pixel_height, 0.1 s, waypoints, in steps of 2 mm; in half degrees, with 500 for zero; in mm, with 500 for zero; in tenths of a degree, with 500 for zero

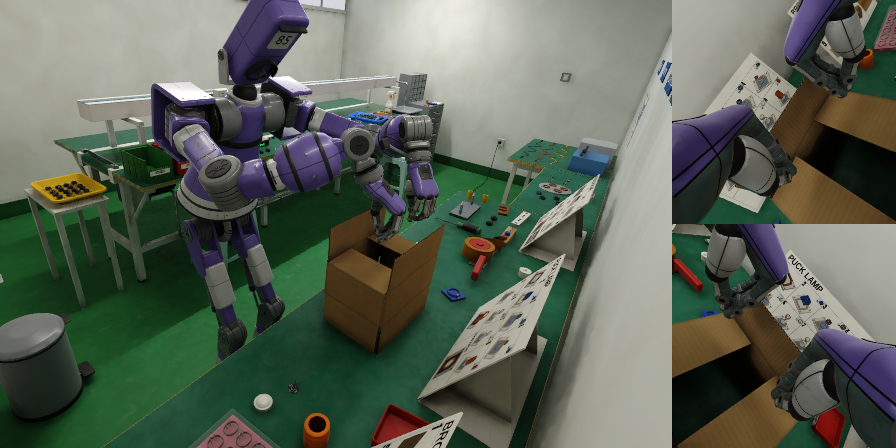R 141 426 789, -13 99 4, 96 13 -26, 0, tips 14 46 123, 21 51 126, 4 49 124, -12 51 122. L 234 423 887, -4 99 12, -33 -12 93, 0, tips 13 -47 122, 21 -51 126, 3 -49 125, -12 -51 122. Base. Camera 1522, 4 46 89, 100 -8 0

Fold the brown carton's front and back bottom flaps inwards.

R372218558501499500500t505526486i498482491m501492496r500500500 L417208565492502498500t506475487i499519491m502507496r500499499 B500500500
